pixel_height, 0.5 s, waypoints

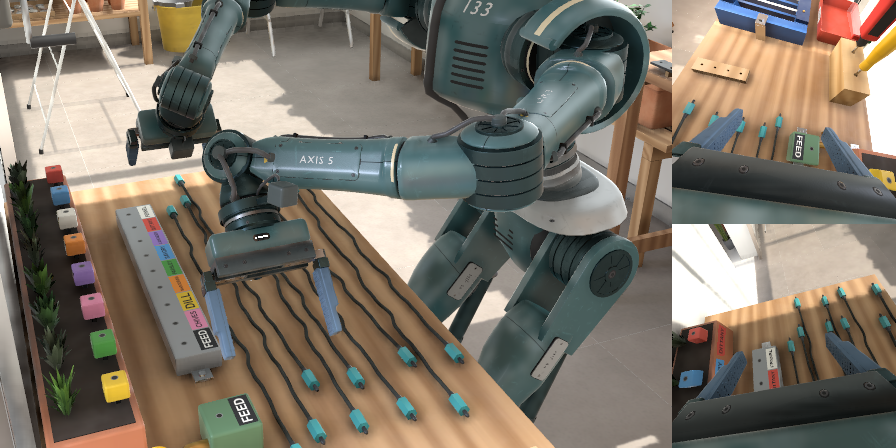R -265 550 1296, -28 71 65, 93 1 38, 110. L -59 550 788, 27 71 -66, -93 0 -37, 110. Base. Camera 688, 0 46 89, 100 0 0

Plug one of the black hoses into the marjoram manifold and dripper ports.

R176183081499500500448 L283378079501500500448 B500500500
